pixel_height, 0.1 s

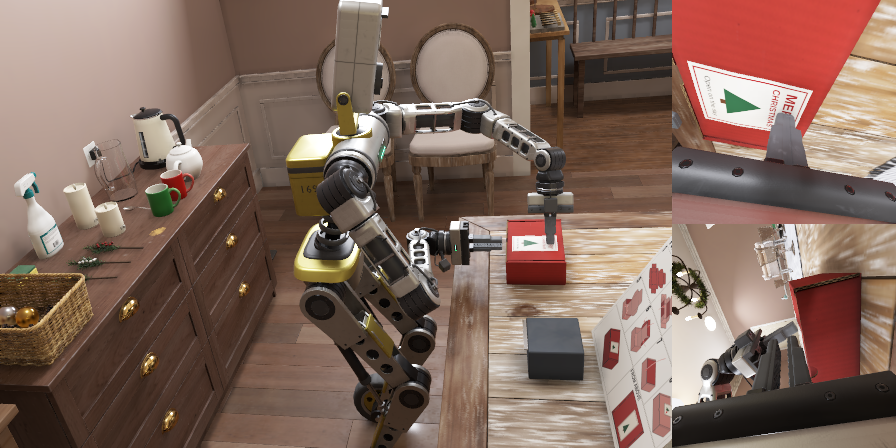R 295 903 1466, 97 0 -24, 0 100 0, 10. L 431 911 1464, -8 94 -33, 97 0 -24, 0. Base. Camera 996, -7 47 88, 99 15 0

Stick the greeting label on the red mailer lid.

R494248109500500499500 L545235094500500500500 B500500500
